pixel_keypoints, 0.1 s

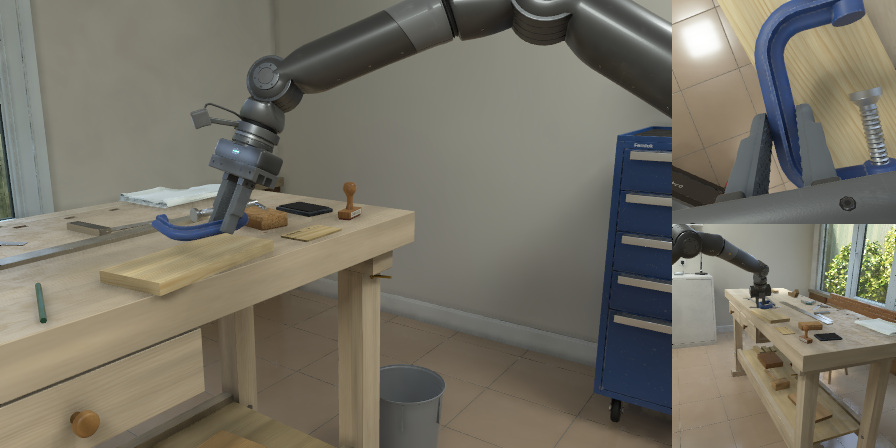R -171 -2 914, -36 93 -2, -70 -25 67, 21. Camera 1126, -1 -97 -22

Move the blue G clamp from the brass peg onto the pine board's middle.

R396397512378511510369507494
